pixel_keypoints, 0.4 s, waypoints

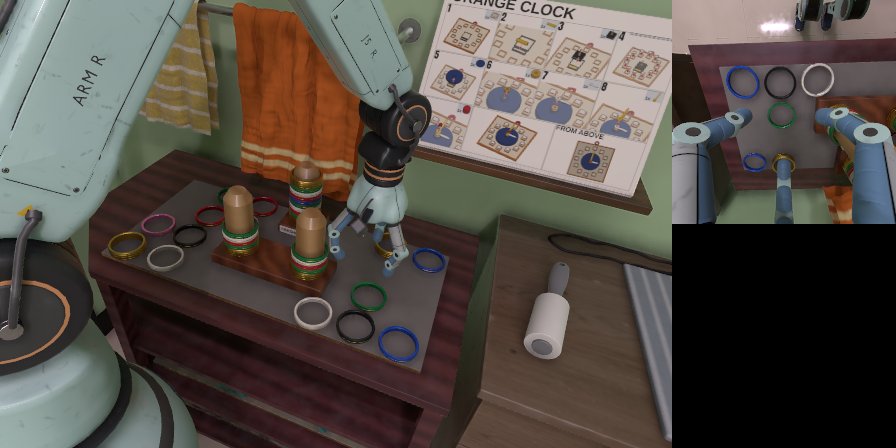R 56 47 718, -9 78 62, -60 -54 59, 80, tips 0 -49 146, 41 24 146, -41 24 146. Base. Camera 1411, 8 -78 -62

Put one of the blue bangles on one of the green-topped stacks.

R577573532585677527543617529t500499500i501501500m499501500
